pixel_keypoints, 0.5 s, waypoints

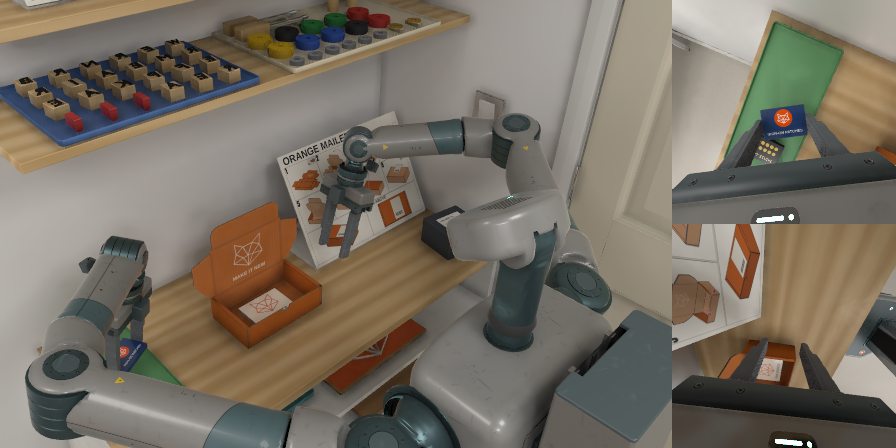R -5 53 1567, -22 89 39, 69 42 -59, 60. L -431 262 1341, -18 78 60, 27 -55 79, 78. Base. Camera 1055, 2 -82 -57

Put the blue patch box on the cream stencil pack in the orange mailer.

R508464500486521500509543500 L377569540388610535358645548 B500500500
